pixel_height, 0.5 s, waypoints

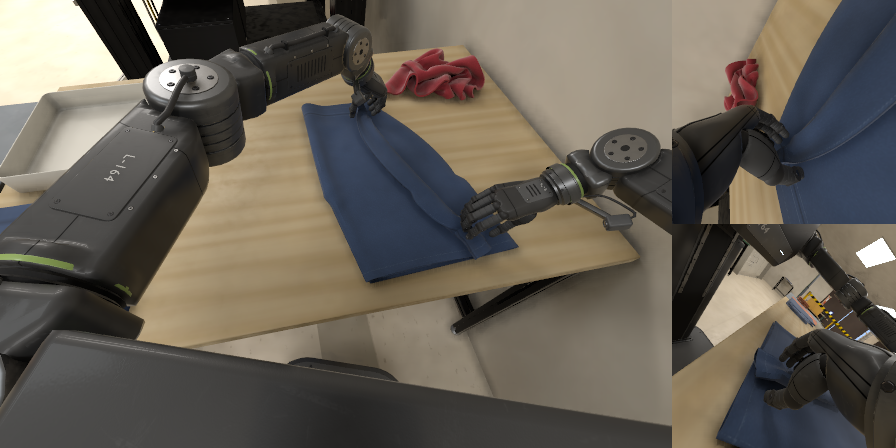R 258 427 247, -31 95 -5, -93 -32 -18, 43, tips 13 11 104, 18 67 105, 3 67 105, -10 67 103, -23 69 91. L 65 429 581, -24 95 21, -90 -14 -42, 43, tips 13 -11 105, 18 -67 105, 3 -67 105, -10 -68 102, -23 -70 92. Base. Head 8 58. Camera 461, 0 85 53, 100 0 0

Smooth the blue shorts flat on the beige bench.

R482221060501496491499t500500500i500500500m500500500r500500500l500500500 L362103060494497491499t500501500i500499500m500499500r500501500l499500500 B500500500 E501500
